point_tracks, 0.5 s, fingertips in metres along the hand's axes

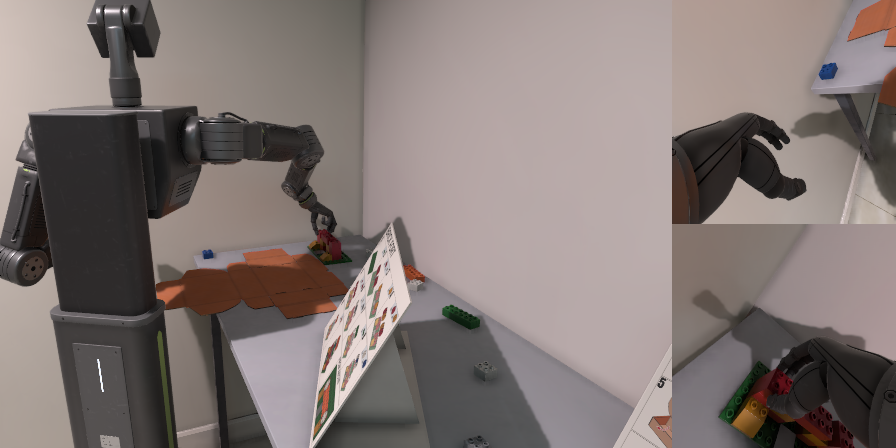R -45 26 1778, 2 96 27, 94 -11 31, 27, tips 12 18 104, 20 58 105, 4 58 105, -9 36 47, -18 35 43. L -612 81 1576, 0 96 27, -16 27 -95, 49, tips 13 -8 104, 20 -70 106, 5 -70 105, -8 -34 55, -18 -33 50. Base. Camera 570, 0 -96 -27
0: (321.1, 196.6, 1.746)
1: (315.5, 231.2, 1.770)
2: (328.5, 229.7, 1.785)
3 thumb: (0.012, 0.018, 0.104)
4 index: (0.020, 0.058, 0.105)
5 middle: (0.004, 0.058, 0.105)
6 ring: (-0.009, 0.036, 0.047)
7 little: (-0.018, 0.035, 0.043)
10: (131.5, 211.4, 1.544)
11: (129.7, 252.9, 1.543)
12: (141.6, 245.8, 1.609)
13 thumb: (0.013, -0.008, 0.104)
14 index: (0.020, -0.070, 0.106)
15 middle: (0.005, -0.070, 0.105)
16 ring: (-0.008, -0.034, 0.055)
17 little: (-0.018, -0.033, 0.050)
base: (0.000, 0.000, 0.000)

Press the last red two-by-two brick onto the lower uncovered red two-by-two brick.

0: (322.6, 189.2, 1.735)
1: (314.2, 224.5, 1.757)
2: (332.8, 222.4, 1.778)
3 thumb: (0.012, 0.006, 0.104)
4 index: (0.020, 0.070, 0.105)
5 middle: (0.004, 0.071, 0.105)
6 ring: (-0.009, 0.035, 0.051)
7 little: (-0.018, 0.034, 0.046)
10: (131.7, 211.3, 1.544)
11: (129.9, 252.8, 1.543)
12: (141.9, 245.7, 1.609)
13 thumb: (0.013, -0.009, 0.104)
15 middle: (0.006, -0.070, 0.105)
